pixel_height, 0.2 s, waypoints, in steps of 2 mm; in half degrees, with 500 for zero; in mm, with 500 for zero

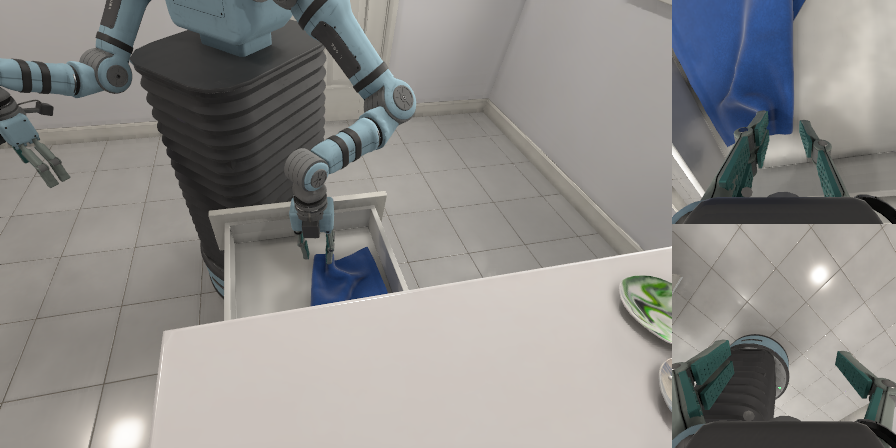R -653 534 635, 0 100 0, -84 0 55, 120. L -16 615 486, 8 100 0, -100 8 3, 40. Camera 1270, 3 73 68, 100 -4 0

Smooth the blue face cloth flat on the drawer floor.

R043171368 L316260310499498501496
